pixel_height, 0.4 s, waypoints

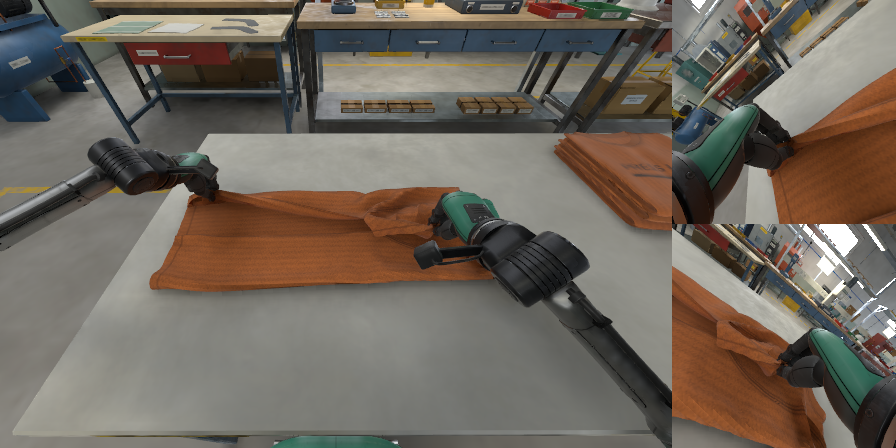R 188 363 319, -1 91 40, 1 -40 91, 0, tips 14 46 124, 22 55 127, 4 45 124, -13 47 122, -27 49 109. L -280 384 447, 1 98 20, 0 20 -98, 0, tips 15 -37 124, 21 -52 126, 4 -50 127, -13 -47 122, -27 -49 110. Base. Head 0 36. Camera 420, 0 74 67, 100 0 0

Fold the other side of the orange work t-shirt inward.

R436229055500500500501t507542472i496469485m502489493r500500500 L211192036500500500500t507455473i498526487m501516491r500500500 B500500500 E500500
